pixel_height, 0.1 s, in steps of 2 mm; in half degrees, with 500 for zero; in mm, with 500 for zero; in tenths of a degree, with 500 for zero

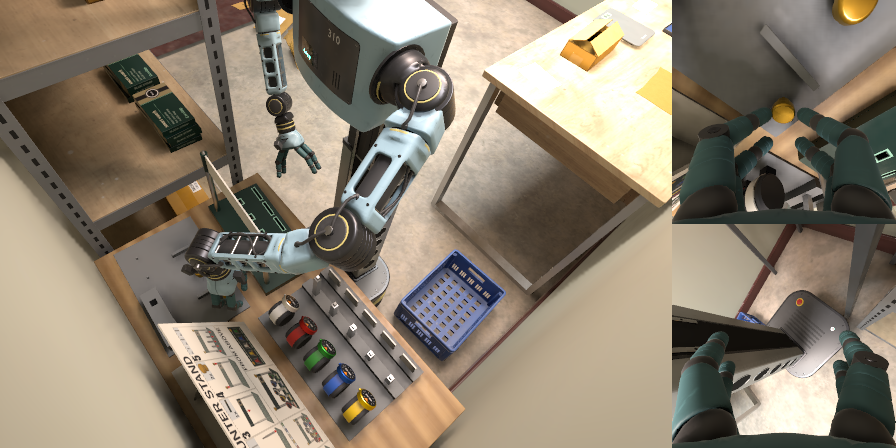R -24 1118 895, 30 79 -53, -88 45 17, 112, tips 19 -66 131, 19 66 131, -19 66 131, -19 -66 131. L -159 992 398, 14 99 -2, 16 0 99, 25, tips 19 21 130, 19 -20 130, -19 -20 130, -19 21 130. Base. Camera 1880, 8 85 52, 100 -9 0

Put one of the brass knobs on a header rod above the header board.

R297169381500500500500t500500500i500500500m500500500r500500500 L234294441500500500495t500497501i500503501m500503501r500497501
